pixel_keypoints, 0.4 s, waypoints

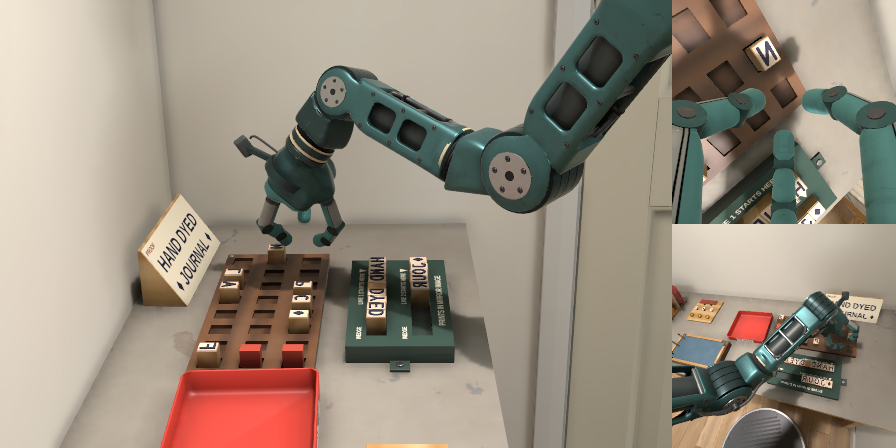R -46 7 1391, 0 61 79, 88 -37 29, 35, tips 0 -26 153, 22 13 153, -23 13 153. Camera 601, -3 -93 -37

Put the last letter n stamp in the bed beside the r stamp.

R438426525422519522458496523t500500500i500500500m500500500
